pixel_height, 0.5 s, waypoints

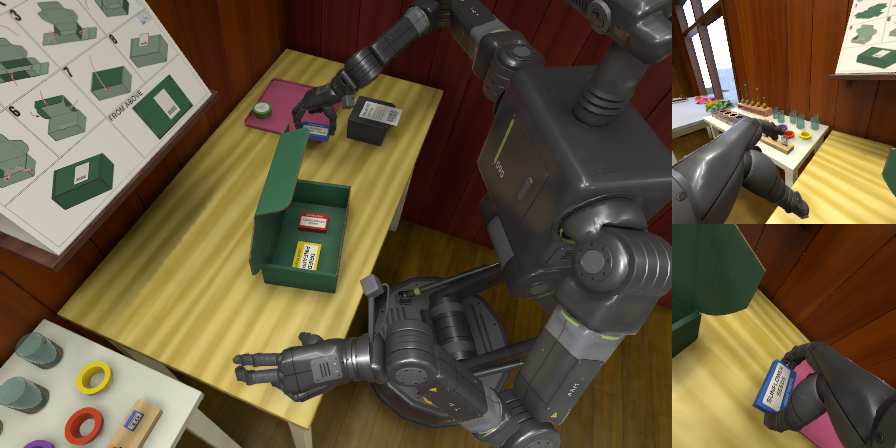R -27 746 855, -4 100 1, -98 -4 17, 74, tips 15 3 124, 23 92 126, 6 91 125, -10 43 56, -22 42 51. L -74 650 214, -58 72 38, 78 35 52, 96, tips 15 12 123, 24 -106 124, 6 -106 126, -10 -40 66, -21 -39 59. Base. Camera 852, 3 81 58, 100 -4 0

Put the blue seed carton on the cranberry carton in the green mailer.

R320166132500497500485t500512500i500494500m500493500r500500500l501500500 L273350202500500500500t500500500i500500500m500500500r500500500l500500500 B500500500
